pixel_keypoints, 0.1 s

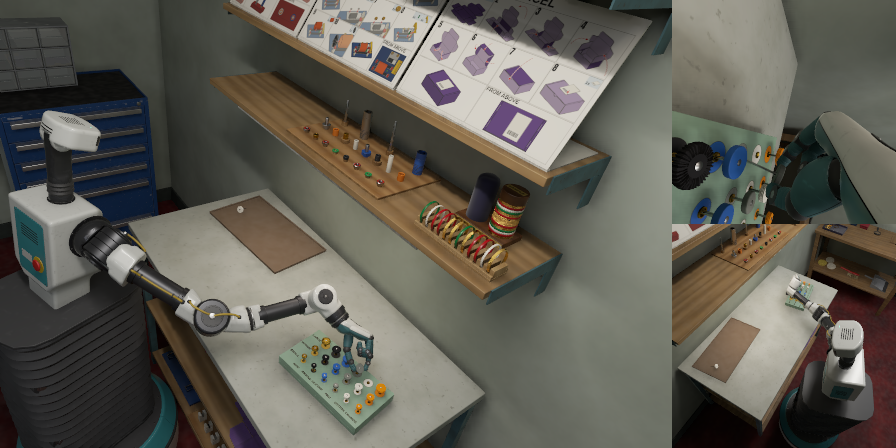R 68 404 1392, 4 98 -20, 97 0 22, 10, tips 15 28 124, 15 62 126, 7 44 68, -10 42 60, -21 40 54. Base. Camera 1189, 13 -81 -57

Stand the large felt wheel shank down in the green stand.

R521647504520711504527711503t501505499i501495499m500500501r500499500l500500500 B500500500
